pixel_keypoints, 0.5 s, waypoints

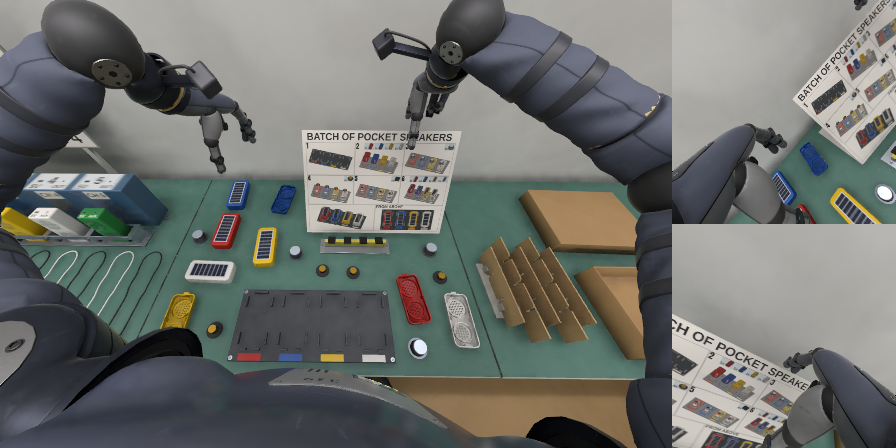R 169 -213 496, 0 58 81, 19 -80 57, 96, tips 15 -12 123, 23 106 124, 6 106 125, -10 40 66, -21 38 60. L -201 -146 446, 0 58 81, -30 77 -56, 85, tips 15 3 124, 24 -97 126, 6 -98 125, -10 -40 66, -21 -39 60. Base. Camera 601, 0 -58 -81

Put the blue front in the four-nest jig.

R593262500t500500500i500500500m500500500r500500501l500500500 L389347781391428760426402696t500499500i500502500m500503500r500499500l500499499 B500500500
